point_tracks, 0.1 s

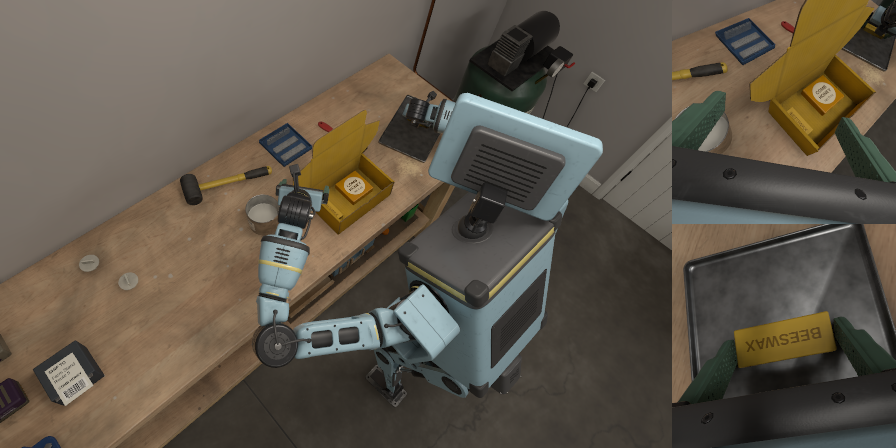R 336 -420 1815, 22 -7 97, 89 43 -17, 95. L -87 -105 1277, 6 -37 93, 99 16 0, 110. Base. Camera 2234, 7 -50 -86
0: (417.2, 113.6, 1.699)
1: (405.4, 113.2, 1.825)
2: (431.6, 124.3, 1.806)
10: (298.5, 199.5, 1.166)
11: (326.9, 189.5, 1.277)
12: (281.6, 182.3, 1.278)
base: (0.000, 0.000, 0.000)

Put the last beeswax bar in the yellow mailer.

0: (417.2, 113.6, 1.699)
1: (406.3, 113.6, 1.824)
2: (430.6, 123.8, 1.807)
10: (298.5, 199.4, 1.166)
11: (327.0, 189.5, 1.277)
12: (281.6, 182.3, 1.278)
